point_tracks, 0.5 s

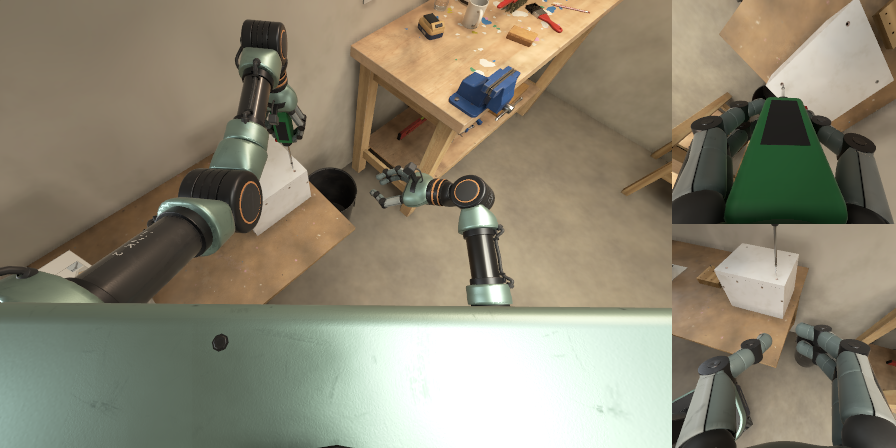R 114 -99 729, -70 -18 70, 50 -82 29, 26, tips 0 -22 146, 12 21 147, -12 22 147. L -135 -238 733, -1 42 91, -100 -6 1, 35, tips 0 26 145, 12 -26 146, -12 -26 146. Base. Camera 897, 0 -42 -91
0: (420.2, 189.5, 0.646)
1: (374.4, 192.2, 0.723)
2: (382.5, 178.5, 0.736)
3: (0.000, -0.022, 0.146)
4: (0.012, 0.021, 0.147)
5: (-0.012, 0.022, 0.147)
10: (275.5, 93.8, 0.624)
11: (273.3, 131.7, 0.733)
12: (294.1, 132.9, 0.733)
13: (0.000, 0.026, 0.145)
14: (0.012, -0.026, 0.146)
15: (-0.012, -0.026, 0.146)
base: (0.000, 0.000, 0.000)

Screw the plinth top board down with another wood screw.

0: (420.2, 189.6, 0.646)
1: (374.4, 192.3, 0.722)
2: (382.5, 178.4, 0.736)
5: (-0.012, 0.021, 0.147)
10: (277.7, 96.8, 0.632)
11: (278.0, 134.1, 0.741)
12: (293.0, 134.9, 0.740)
13: (0.000, -0.017, 0.120)
14: (0.012, 0.009, 0.131)
15: (-0.012, 0.008, 0.131)
